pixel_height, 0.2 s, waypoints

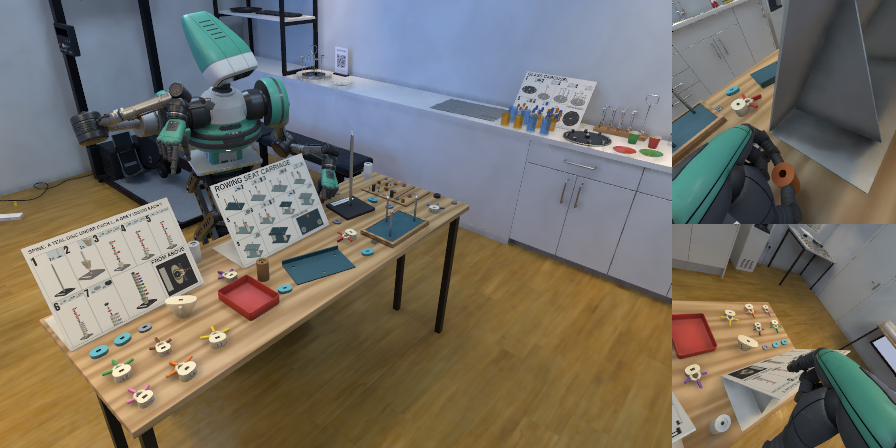R -484 581 1400, 1 100 -1, -14 -1 -99, 72, tips 15 -12 123, 16 105 124, 6 44 74, -10 40 66, -22 39 60. L -64 892 1763, -33 94 -10, -29 0 96, 12, tips 18 -28 107, 17 -64 108, 6 -45 63, -11 -42 56, -22 -42 51. Base. Camera 940, 0 49 87, 100 -1 0

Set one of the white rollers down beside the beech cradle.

R180163359500500500499t500500500i500500500m500500500r500500500l501500501 L320193056500524501488t500494496i501509496m500501500r500500500l500500500
